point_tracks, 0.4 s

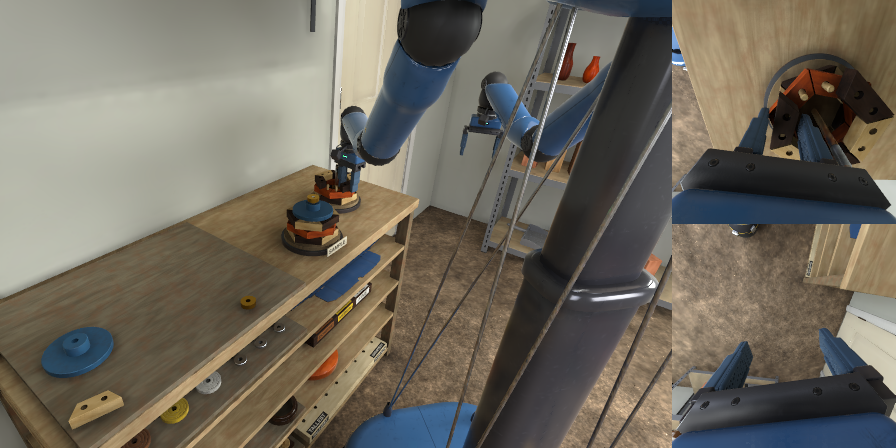R 481 -240 1329, -5 87 50, -96 -18 21, 94. L 40 -128 1306, -6 87 50, -71 -38 59, 42. Base. Camera 613, 5 -87 -49
0: (485.5, 116.6, 1.270)
1: (494.6, 154.5, 1.317)
2: (459.6, 149.8, 1.341)
10: (349.8, 150.0, 1.246)
11: (340.4, 181.6, 1.324)
12: (354.0, 187.7, 1.288)
base: (0.000, 0.000, 0.000)

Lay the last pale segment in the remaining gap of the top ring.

0: (485.5, 116.6, 1.269)
1: (494.6, 154.5, 1.317)
2: (459.6, 149.7, 1.341)
10: (347.7, 143.2, 1.231)
11: (338.3, 175.6, 1.309)
12: (351.9, 181.6, 1.272)
